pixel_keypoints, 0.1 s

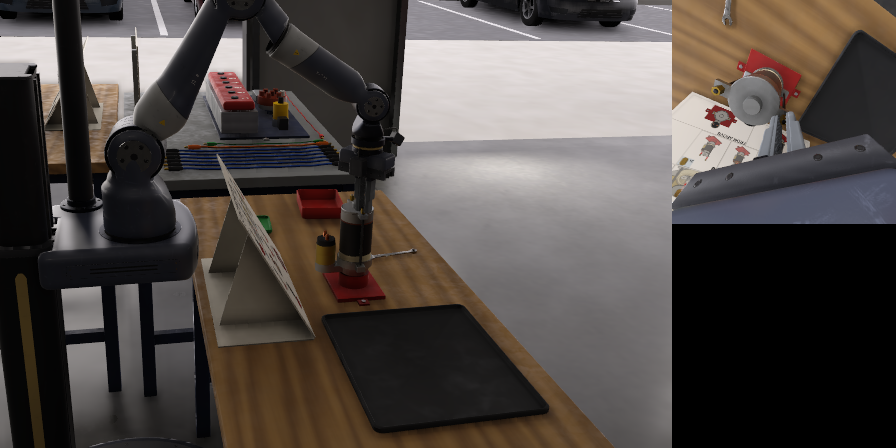R 59 -39 1666, -5 93 36, 84 24 -49, 10. Base. Camera 783, 4 -93 -36

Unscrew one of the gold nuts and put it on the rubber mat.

R530391500523470498530473501 B500500500
